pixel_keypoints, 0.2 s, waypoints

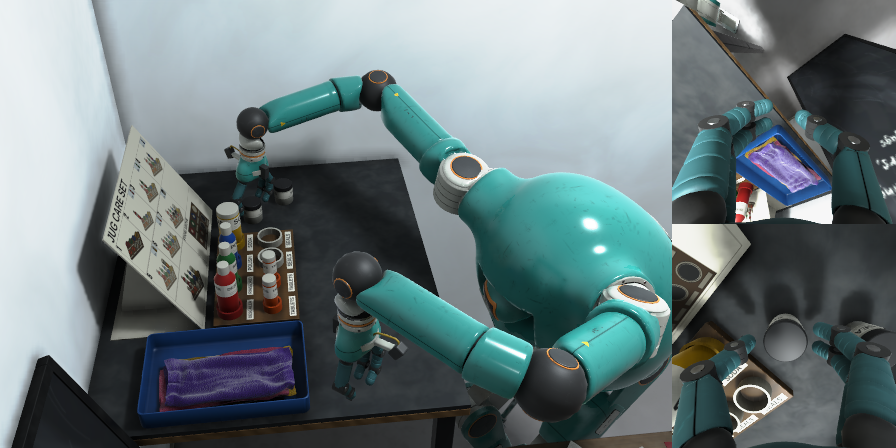R -207 -52 1798, -9 74 67, 58 -51 64, 63, tips 0 -41 146, 12 40 146, -12 40 146. L 35 260 1205, 2 79 61, -56 52 -65, 24, tips 0 21 145, 12 -20 146, -12 -21 146. Base. Camera 1110, -3 -79 -61

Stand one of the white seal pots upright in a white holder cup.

R416410501403482500427455503t500500500i500500500m500501500 L520659500512751499529721501t500501500i500500500m500499501 B500500500
